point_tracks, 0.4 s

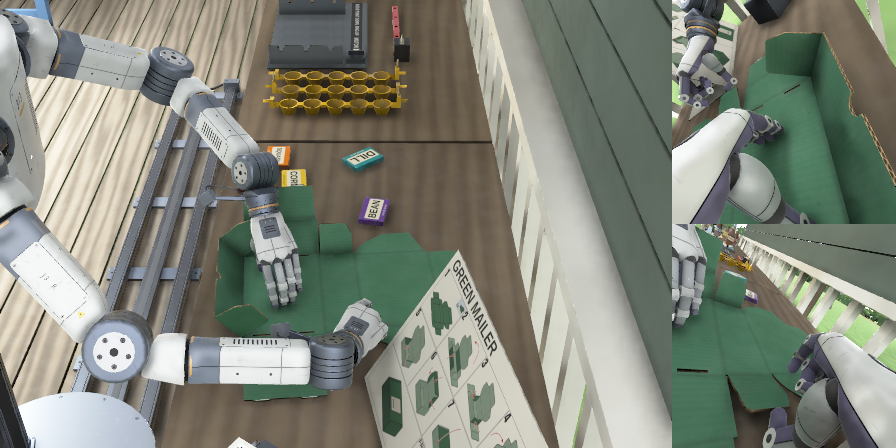R 33 205 1583, 5 43 90, 44 -82 37, 27, tips 16 18 106, 16 77 107, 6 44 74, -10 40 66, -21 39 60. L -129 117 1733, 3 82 57, -32 -53 79, 96, tips 16 13 122, 21 -106 124, 4 -105 125, -13 -107 122, -28 -104 102. Base. Camera 1135, -1 -81 -59
0: (351.8, 315.3, 1.475)
1: (347.9, 349.7, 1.574)
2: (359.4, 326.7, 1.592)
3: (0.016, 0.018, 0.106)
4: (0.016, 0.077, 0.107)
5: (0.006, 0.044, 0.074)
6: (-0.010, 0.040, 0.066)
7: (-0.021, 0.039, 0.060)
10: (263.8, 232.6, 1.665)
11: (261.3, 266.0, 1.779)
12: (276.7, 300.7, 1.687)
13: (0.016, 0.013, 0.122)
14: (0.021, -0.106, 0.124)
15: (0.004, -0.105, 0.125)
16: (-0.013, -0.107, 0.122)
17: (-0.028, -0.104, 0.102)
base: (0.000, 0.000, 0.000)

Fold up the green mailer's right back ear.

0: (351.8, 299.2, 1.479)
1: (347.5, 332.7, 1.580)
2: (359.0, 309.9, 1.597)
3: (0.020, 0.017, 0.106)
4: (0.016, 0.076, 0.108)
5: (0.006, 0.044, 0.075)
10: (264.5, 240.7, 1.678)
11: (260.7, 272.3, 1.791)
12: (275.0, 306.4, 1.708)
13: (0.017, 0.008, 0.123)
15: (0.004, -0.096, 0.128)
17: (-0.028, -0.105, 0.102)
